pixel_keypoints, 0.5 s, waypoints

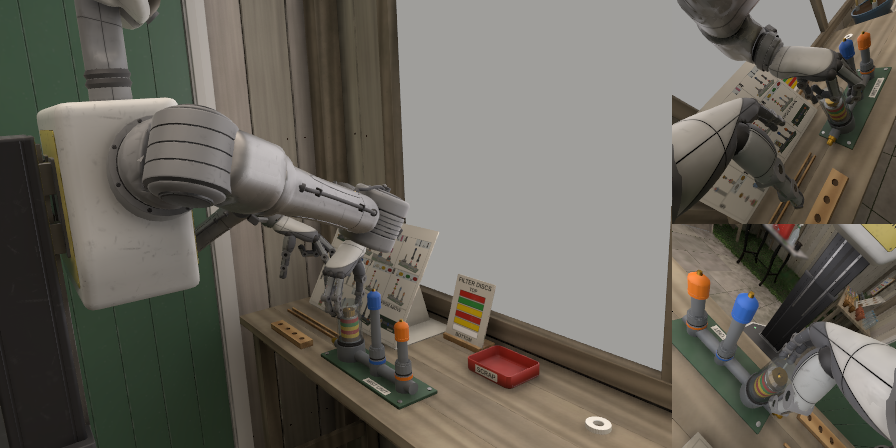R 28 188 1265, 7 97 21, -68 20 -70, 61, tips 12 12 134, 25 89 135, 7 90 135, -11 44 71. L -71 118 1375, 12 97 21, -99 12 -1, 104, tips 9 10 133, 26 -112 135, 6 -113 135, -11 -43 71. Base. Camera 585, -7 -97 -21

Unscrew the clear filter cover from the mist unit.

R508546500528619480495623522t500500500i500500500m500500500r500500500 L464499501446574500495565500t500500500i499500500r500500500 B500500500
